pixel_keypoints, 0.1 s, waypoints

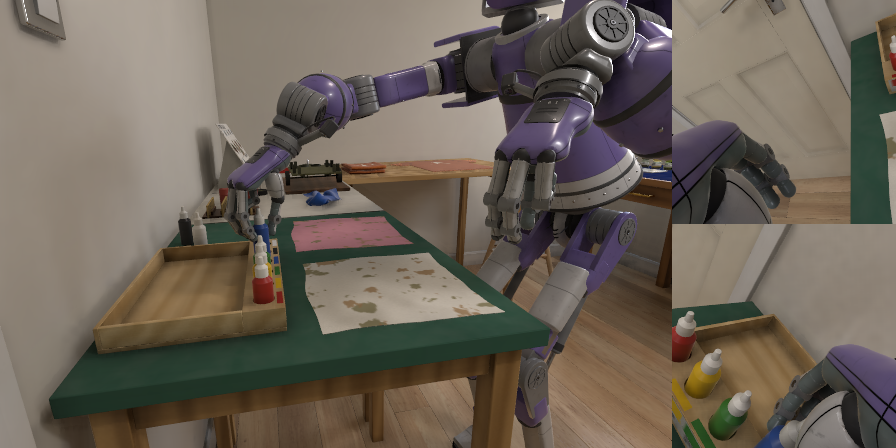R -126 10 617, 4 97 25, -80 18 -57, 20, tips 15 28 124, 24 64 126, 6 64 125, -10 43 56. L 205 -1 421, 3 96 26, 72 -20 66, 43, tips 15 -18 124, 24 -76 125, 6 -76 125, -10 -41 66. Base. Camera 259, -3 -96 -26

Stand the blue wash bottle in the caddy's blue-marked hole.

R418415511432520503417524517t501509498i499493498m500497499r500499501 L690334500689491497667506505t500500500r500500500 B500500500
